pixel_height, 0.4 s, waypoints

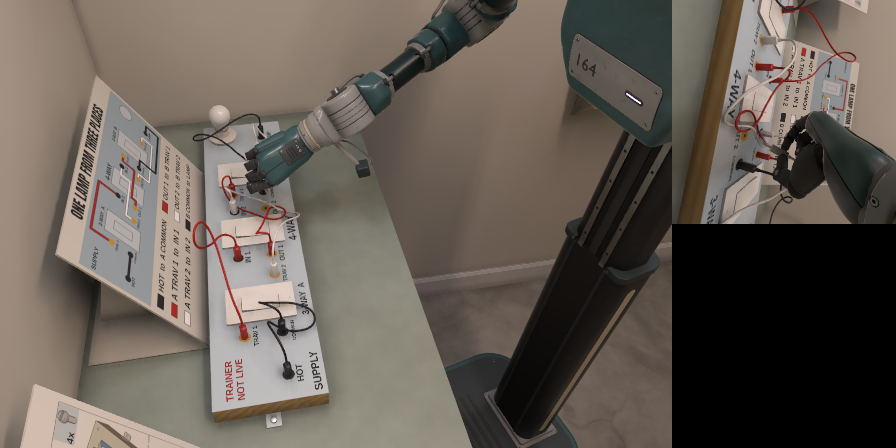R -147 686 774, -65 65 40, -53 0 -85, 1, tips 18 35 106, 19 55 108, 7 45 63, -10 43 56, -22 42 51. Base. Camera 787, 1 72 69, 100 -1 0

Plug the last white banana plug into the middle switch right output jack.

R253177098500500500499t500503498i500495497m500500500r500500500l500500500 B500500499
